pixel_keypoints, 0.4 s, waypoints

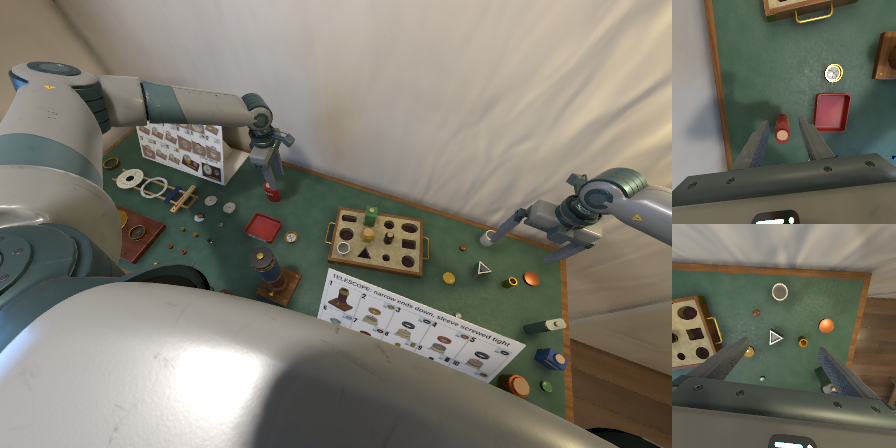R 508 66 690, 0 49 87, 88 41 -23, 128. L -203 -153 863, 1 50 86, -22 84 -49, 54. Base. Camera 812, 0 -49 -87

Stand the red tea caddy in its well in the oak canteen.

R716503500 L422395540425443538436421534 B500500500
